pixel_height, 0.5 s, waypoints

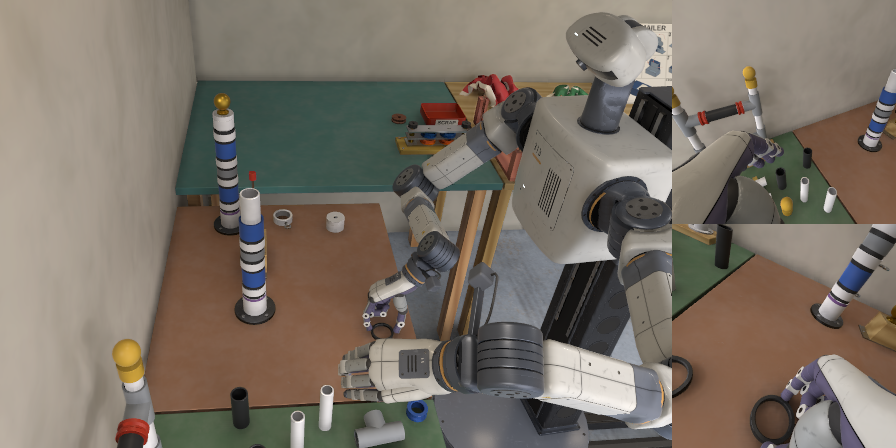R 158 999 929, -1 97 -24, -100 0 6, 31, tips 15 15 125, 15 77 125, 6 43 71, -10 41 63, -21 40 57. L 108 647 531, -1 85 53, 100 1 -1, 96, tips 15 12 123, 21 -106 124, 4 -106 125, -13 -107 122, -28 -104 102. Camera 1015, 3 61 80, 100 -5 0

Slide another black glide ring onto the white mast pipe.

R365297096500500500497t500503500i500498500m500500501r500500501l500499501 L389363368500500500500
